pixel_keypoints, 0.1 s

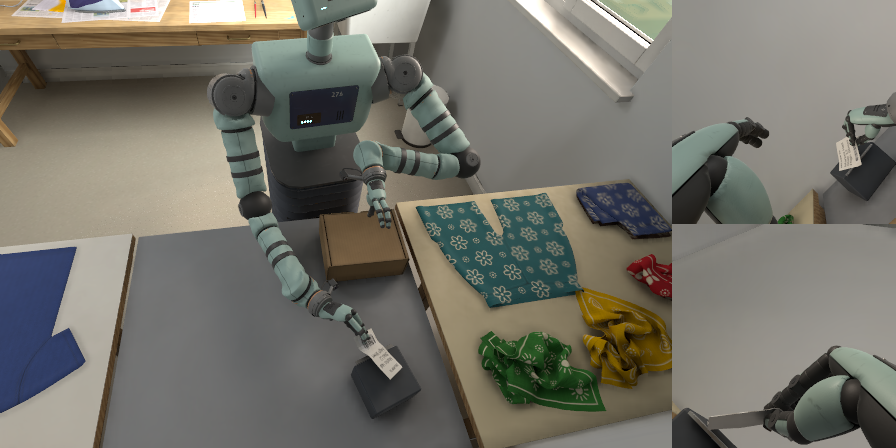R 66 261 817, 64 77 1, 37 -29 -88, 0, tips 12 35 104, 17 41 105, 4 44 105. L 106 1 918, 6 98 21, -16 -20 97, 81, tips 13 31 88, 17 -110 89, 3 -111 91. Base. Camera 1704, 6 -59 -80

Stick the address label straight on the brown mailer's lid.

R493601490524661494529661486t503505498i500497499m500499499 L538430500534493500545505500t500500500i500500500m500500500 B500500500
